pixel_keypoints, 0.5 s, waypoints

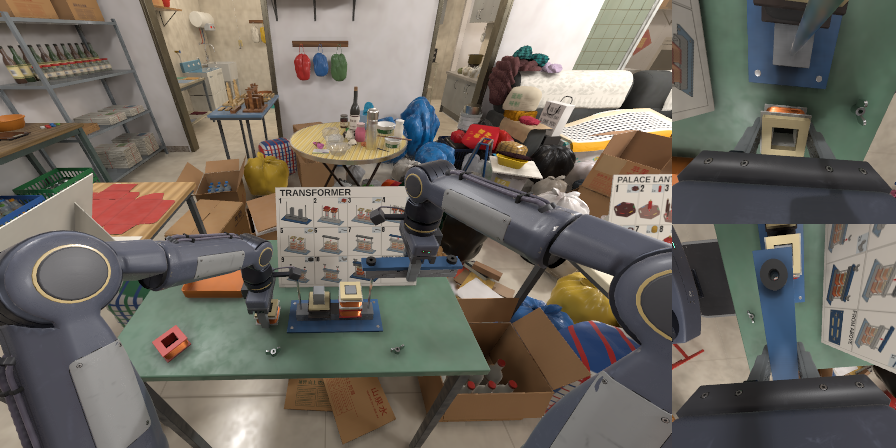R 168 104 588, 0 80 60, -2 -60 80, 32. L -184 240 695, -1 80 59, 2 59 -80, 57. Base. Camera 627, 0 -80 -60

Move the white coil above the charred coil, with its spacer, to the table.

R582501493575574503570555486 L425589506429657494435611516 B500500500
